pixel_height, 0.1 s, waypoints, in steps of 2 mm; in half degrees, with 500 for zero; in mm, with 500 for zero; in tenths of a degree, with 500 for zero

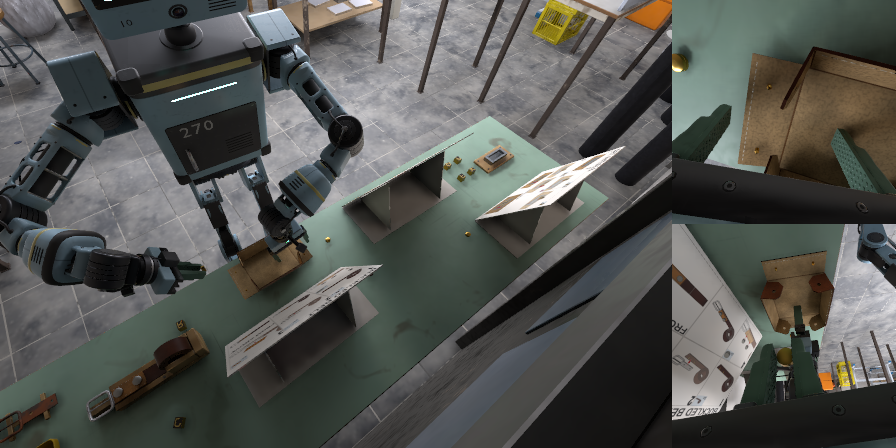R -329 780 364, 55 76 34, -61 9 79, 17. L -117 970 539, 15 98 11, -80 19 -57, 103. Base. Camera 1795, 3 83 55, 100 -3 0

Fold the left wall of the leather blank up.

R197270507501501501483 L292248408489500516506 B500500500
